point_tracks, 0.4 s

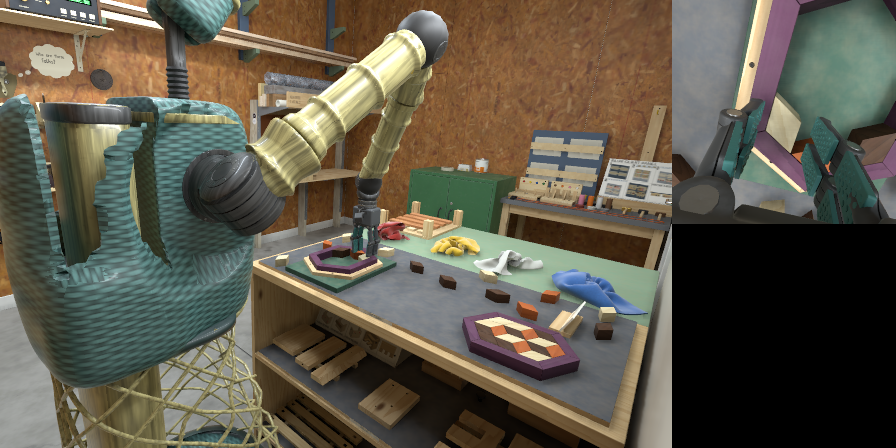R 98 85 1277, -4 97 26, -74 -20 64, 50. Base. Camera 508, 4 -96 -27
0: (365.6, 213.7, 1.246)
1: (371.6, 250.2, 1.255)
2: (355.6, 245.2, 1.300)
base: (0.000, 0.000, 0.000)

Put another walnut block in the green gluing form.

0: (373.7, 212.7, 1.234)
1: (379.6, 249.9, 1.239)
2: (363.4, 244.2, 1.291)
